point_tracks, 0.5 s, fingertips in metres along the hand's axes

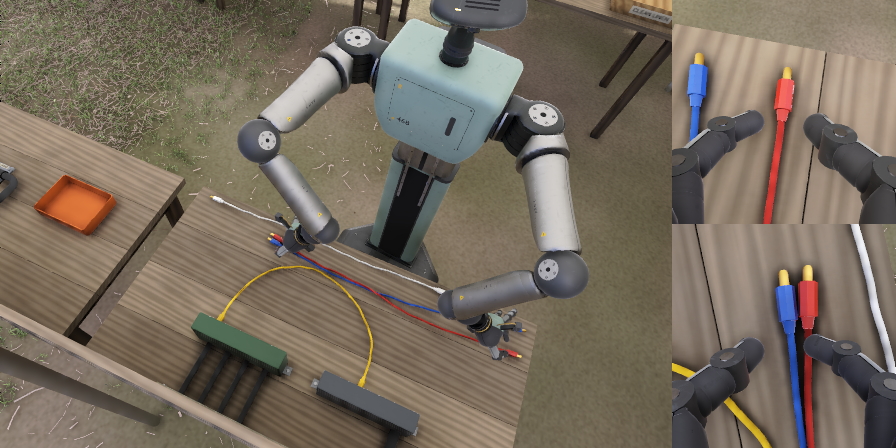R -168 62 1414, -48 19 86, 53 -72 45, 26, tips 0 -23 145, 23 102 129, 0 21 147, -23 102 130. L 490 351 1281, 63 55 55, -29 82 -49, 26, tips 0 22 145, 23 -102 130, 0 -21 147, -23 -99 132. Base. Camera 2148, 6 -50 -86
0: (297.7, 236.2, 1.311)
1: (278.5, 247.6, 1.404)
2: (286.8, 237.0, 1.424)
3 thumb: (0.000, -0.023, 0.145)
4 index: (0.023, 0.102, 0.129)
5 middle: (0.000, 0.021, 0.147)
6 ring: (-0.023, 0.102, 0.130)
10: (485.5, 326.9, 1.215)
11: (502.9, 351.7, 1.270)
12: (504.5, 336.6, 1.292)
13 thumb: (0.000, 0.022, 0.145)
14 index: (0.023, -0.102, 0.130)
15 middle: (0.000, -0.021, 0.147)
16 ring: (-0.023, -0.099, 0.132)
base: (0.000, 0.000, 0.000)

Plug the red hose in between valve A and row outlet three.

0: (294.0, 242.8, 1.330)
1: (275.3, 253.5, 1.424)
2: (283.5, 243.1, 1.444)
4 index: (0.023, 0.102, 0.130)
6 ring: (-0.023, 0.103, 0.129)
10: (485.5, 327.0, 1.215)
11: (502.9, 351.8, 1.270)
12: (504.5, 336.6, 1.292)
13 thumb: (0.000, 0.023, 0.145)
16 ring: (-0.023, -0.103, 0.129)
